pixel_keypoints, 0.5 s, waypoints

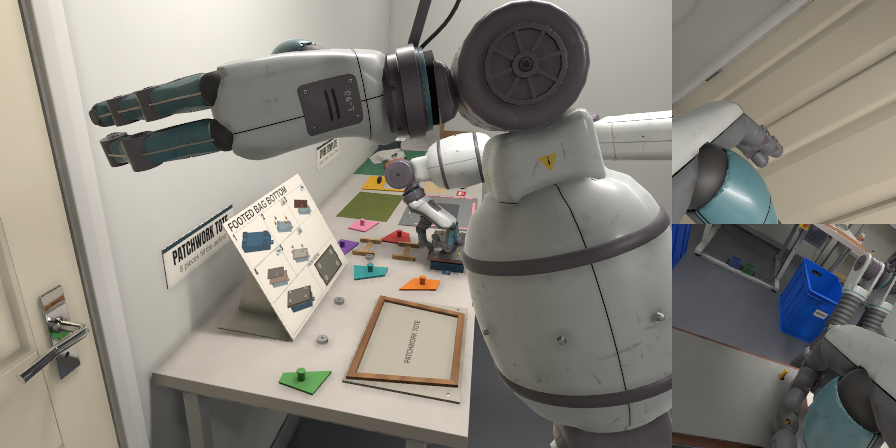R 292 82 1398, 1 93 37, 82 20 -53, 9, tips 24 36 133, 26 78 136, 9 54 93. L -119 -106 408, -73 -16 67, 65 -45 61, 119, tips 21 14 152, 30 -130 154, 6 -130 154. Base. Camera 636, -1 -93 -36

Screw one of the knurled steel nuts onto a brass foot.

R602483501597539502601544500t501506497i501493497m500499493 L452305501t500500500i500500500m500500500 B500500500
